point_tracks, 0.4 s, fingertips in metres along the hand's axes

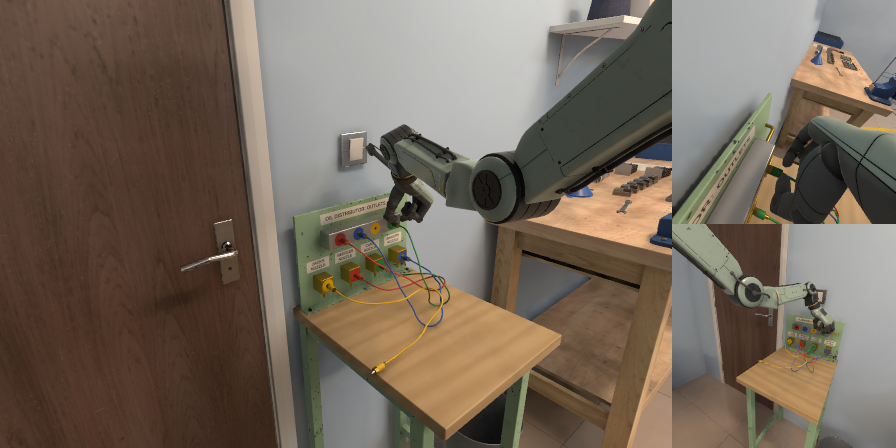R 168 -4 1052, -28 83 49, 82 -5 56, 7, tips 21 38 129, 24 74 131, 8 53 77, -13 51 69. Base. Camera 546, -4 -94 -33
0: (413.7, 182.9, 0.993)
1: (393.3, 221.9, 1.044)
2: (400.6, 221.4, 1.059)
3 thumb: (0.021, 0.038, 0.129)
4 index: (0.024, 0.074, 0.131)
5 middle: (0.008, 0.053, 0.077)
6 ring: (-0.013, 0.051, 0.069)
base: (0.000, 0.000, 0.000)

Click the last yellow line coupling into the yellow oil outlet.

0: (418.3, 184.5, 0.940)
1: (396.8, 227.3, 0.980)
2: (402.8, 225.6, 1.002)
3 thumb: (0.021, 0.037, 0.129)
4 index: (0.023, 0.077, 0.130)
5 middle: (0.008, 0.053, 0.089)
6 ring: (-0.013, 0.050, 0.078)
